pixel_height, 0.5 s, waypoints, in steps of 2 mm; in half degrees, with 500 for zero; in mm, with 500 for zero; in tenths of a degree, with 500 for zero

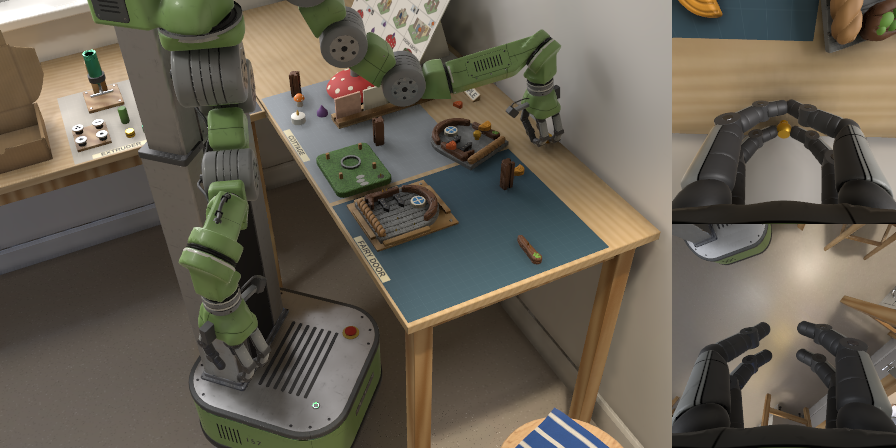R -239 1026 807, 0 100 0, 81 0 -58, 29, tips 18 -22 146, 18 23 147, -18 23 146, -18 -23 146. L 421 1135 1532, 14 99 6, -38 0 92, 0, tips 19 7 140, 18 -3 139, -18 -14 145, -18 15 145. Base. Camera 1915, -5 67 74, 100 7 0

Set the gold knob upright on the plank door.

R237361444500500500501t500500500i500500500m500499500r500500500 L539134397500508500504t500499500i500502499m500519492r500481492 B500500500
